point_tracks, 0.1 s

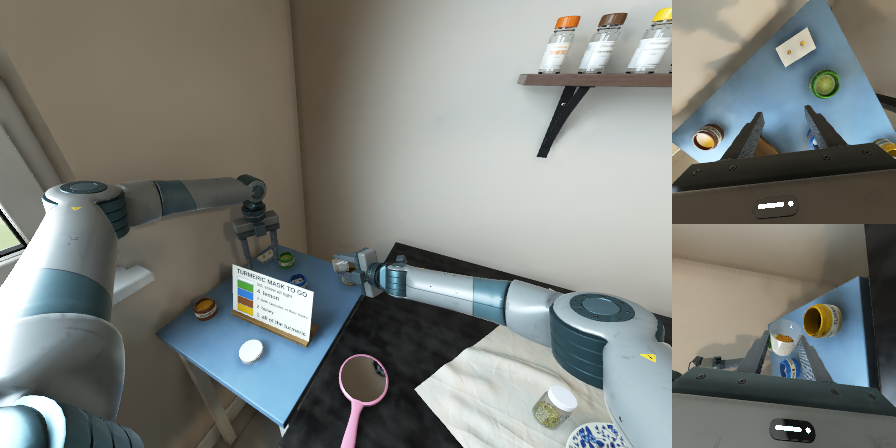R 13 134 825, -56 -1 83, 21 96 16, 50. L -245 122 844, 0 86 51, 85 -26 45, 76. Base. Camera 616, 0 -86 -51
0: (362.6, 270.0, 0.725)
1: (336.6, 253.7, 0.819)
2: (341.1, 273.8, 0.830)
10: (256.7, 229.1, 0.783)
11: (276.0, 254.8, 0.866)
12: (247.9, 264.2, 0.823)
base: (0.000, 0.000, 0.000)

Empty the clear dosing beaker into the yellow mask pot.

0: (363.4, 269.4, 0.727)
1: (338.4, 253.0, 0.823)
2: (340.9, 273.3, 0.830)
